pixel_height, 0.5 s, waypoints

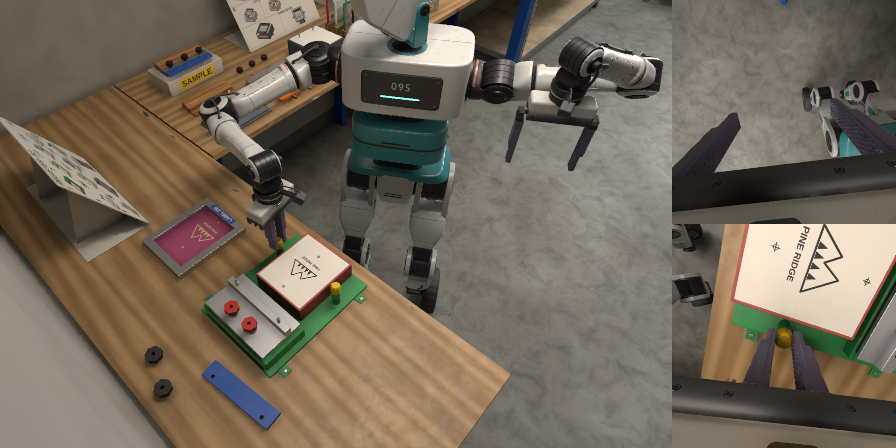R -173 949 779, 0 100 0, -55 0 -84, 23. L 458 737 837, 0 100 0, -97 0 23, 128. Base. Camera 1026, -2 75 66, 100 2 0

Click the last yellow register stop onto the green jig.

R277243065500500500477
